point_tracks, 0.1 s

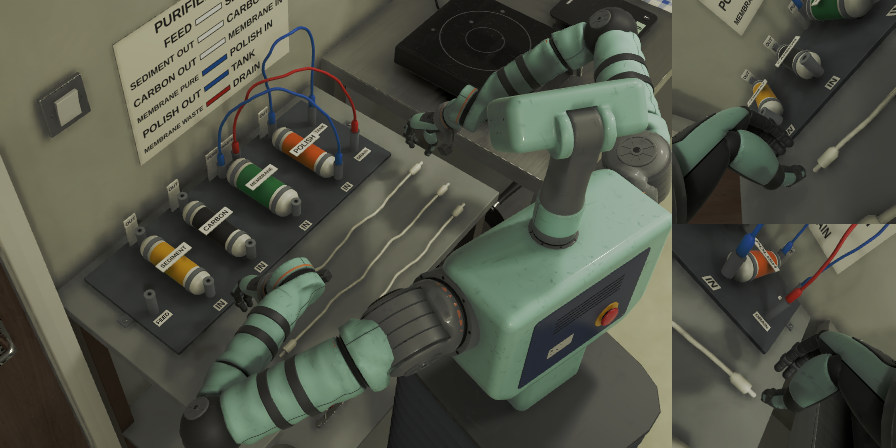R 179 -164 1853, 2 57 82, -77 -52 37, 25, tips 13 21 105, 18 58 105, 3 58 105. L -146 156 1590, -8 65 75, 78 51 -36, 25, tips 13 -21 104, 18 -58 106, 3 -58 105. Base. Camera 1411, 2 -62 -78
0: (423.1, 107.6, 1.754)
1: (428.0, 150.9, 1.844)
2: (410.9, 140.6, 1.861)
3: (0.013, 0.021, 0.105)
4: (0.018, 0.058, 0.105)
5: (0.003, 0.058, 0.105)
10: (255.7, 268.4, 1.499)
11: (263.9, 315.7, 1.582)
12: (245.4, 302.0, 1.598)
13: (0.013, -0.021, 0.104)
14: (0.018, -0.058, 0.106)
15: (0.003, -0.058, 0.105)
base: (0.000, 0.000, 0.000)

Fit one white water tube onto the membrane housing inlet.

0: (424.2, 108.4, 1.757)
1: (429.5, 151.2, 1.848)
2: (412.2, 140.9, 1.865)
3: (0.014, 0.020, 0.104)
4: (0.018, 0.057, 0.105)
10: (255.8, 270.5, 1.502)
11: (263.6, 318.5, 1.583)
12: (245.1, 304.7, 1.600)
14: (0.018, -0.059, 0.106)
